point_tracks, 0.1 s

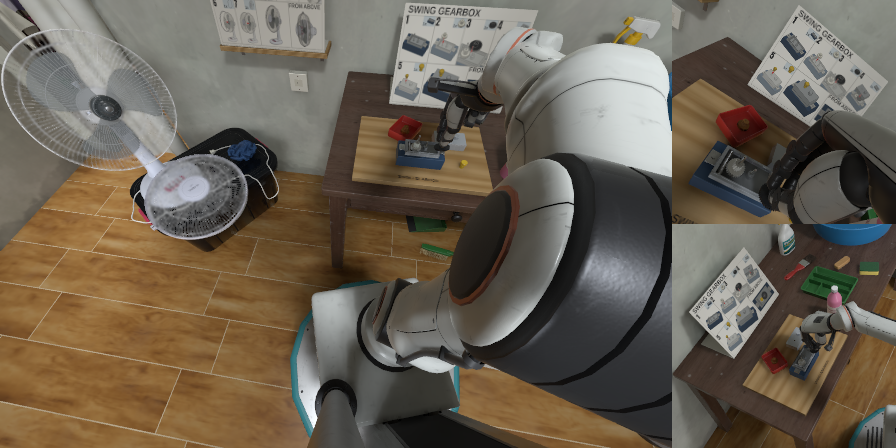R 299 -233 663, 1 50 87, 25 -84 48, 0, tips 22 59 176, 33 73 177, 8 77 178, -14 59 80, -31 59 73. Camera 1307, 0 -51 -86
0: (464.0, 95.8, 0.559)
1: (444.2, 140.1, 0.659)
2: (444.5, 135.1, 0.668)
3: (0.022, 0.059, 0.176)
4: (0.033, 0.073, 0.177)
5: (0.008, 0.077, 0.178)
6: (-0.014, 0.059, 0.080)
7: (-0.031, 0.059, 0.073)

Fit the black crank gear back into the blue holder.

0: (451.3, 90.4, 0.574)
1: (433.6, 134.2, 0.674)
2: (433.4, 129.4, 0.684)
3: (0.023, 0.071, 0.172)
4: (0.032, 0.070, 0.175)
5: (0.008, 0.071, 0.174)
6: (-0.014, 0.060, 0.080)
7: (-0.030, 0.059, 0.072)
